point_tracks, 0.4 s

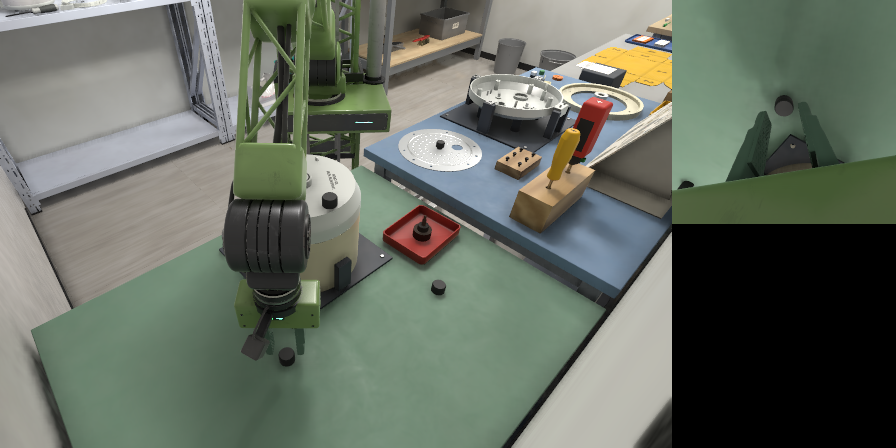R -79 197 628, 0 76 65, -100 0 0, 36. Base. Camera 585, 0 -75 -66
0: (278.1, 299.7, 0.550)
1: (302.9, 347.9, 0.628)
2: (267.0, 347.8, 0.628)
base: (0.000, 0.000, 0.000)

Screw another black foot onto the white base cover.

0: (278.9, 305.1, 0.558)
1: (303.3, 352.0, 0.637)
2: (268.0, 351.8, 0.637)
